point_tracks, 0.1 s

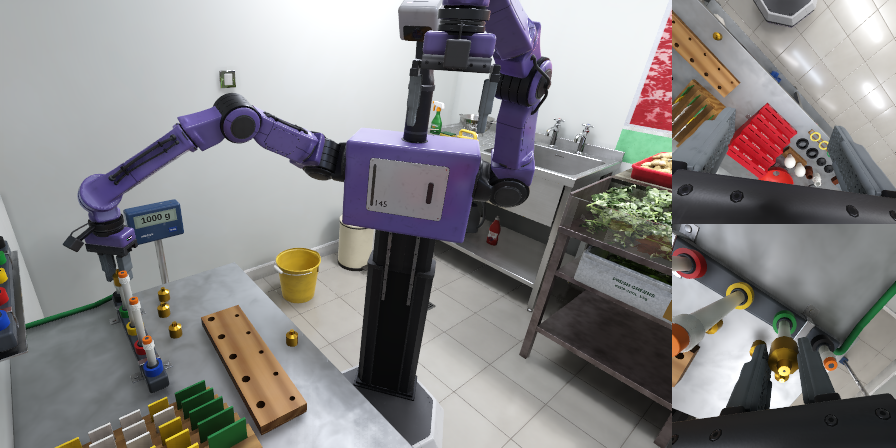R -516 123 948, -4 90 44, -99 -10 12, 29. L 171 -161 616, -4 90 44, 96 16 -23, 94. Base. Camera 704, 4 -89 -44
0: (107.7, 229.8, 0.895)
1: (127.9, 275.8, 0.945)
2: (108.9, 273.3, 0.951)
10: (459.2, 33.5, 0.562)
11: (483.7, 123.0, 0.603)
12: (408.3, 115.7, 0.629)
base: (0.000, 0.000, 0.000)

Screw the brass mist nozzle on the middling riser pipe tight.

0: (107.6, 229.5, 0.895)
1: (125.8, 275.3, 0.945)
2: (110.8, 273.2, 0.950)
10: (459.3, 33.6, 0.562)
11: (483.7, 123.2, 0.602)
12: (408.3, 115.8, 0.629)
